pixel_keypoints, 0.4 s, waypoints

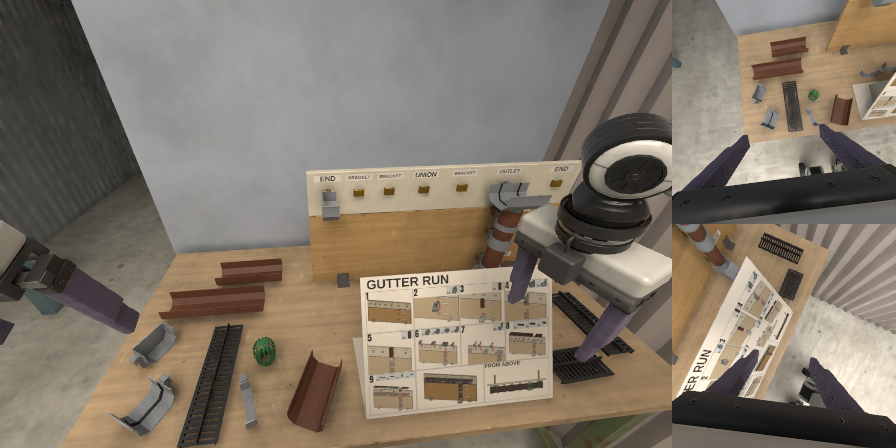R 311 141 398, 19 78 60, 38 50 -78, 92. L -313 116 310, -4 60 80, 99 -6 9, 128. Base. Camera 658, 0 -84 -54

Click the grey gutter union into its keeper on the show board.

R737557500 L125581499 B387500499
